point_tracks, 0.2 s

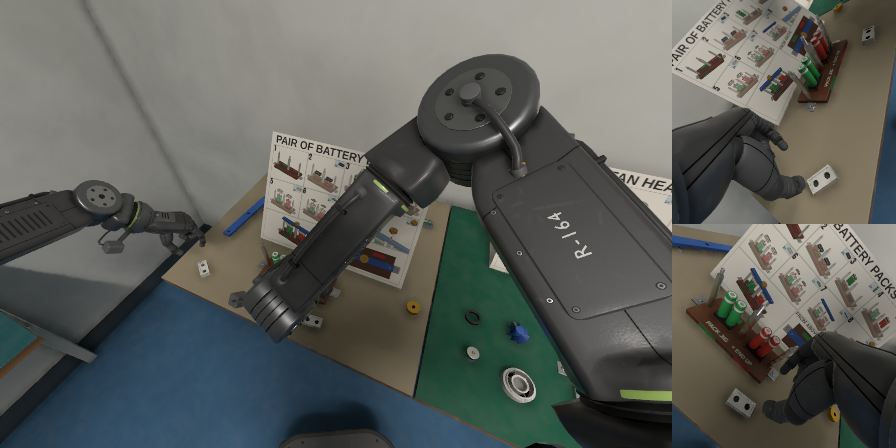R -54 149 524, 0 68 74, 30 -70 65, 22, tips 13 15 104, 13 63 105, 5 37 62, -8 34 56, -18 33 50. L -346 56 626, 0 68 74, -87 36 -34, 22, tips 13 -15 104, 13 -63 105, 5 -37 63, -8 -34 56, -18 -33 50. Base. Camera 600, 0 -68 -74
0: (302.5, 263.9, 0.435)
1: (304.0, 307.4, 0.510)
2: (311.8, 288.5, 0.537)
3: (0.013, 0.015, 0.104)
4: (0.013, 0.063, 0.105)
5: (0.005, 0.037, 0.062)
6: (-0.008, 0.034, 0.056)
7: (-0.018, 0.033, 0.050)
10: (165.8, 210.5, 0.537)
11: (180.3, 249.9, 0.618)
12: (198.9, 242.9, 0.633)
13: (0.013, -0.015, 0.104)
14: (0.013, -0.063, 0.105)
15: (0.005, -0.037, 0.063)
16: (-0.008, -0.034, 0.056)
17: (-0.018, -0.033, 0.050)
base: (0.000, 0.000, 0.000)

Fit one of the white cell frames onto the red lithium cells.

0: (304.3, 279.8, 0.472)
1: (305.4, 318.3, 0.547)
2: (312.7, 300.0, 0.574)
5: (0.005, 0.037, 0.063)
6: (-0.009, 0.034, 0.055)
10: (173.8, 223.9, 0.569)
11: (186.6, 259.8, 0.650)
12: (204.3, 253.0, 0.664)
15: (0.006, -0.036, 0.062)
base: (0.000, 0.000, -0.001)
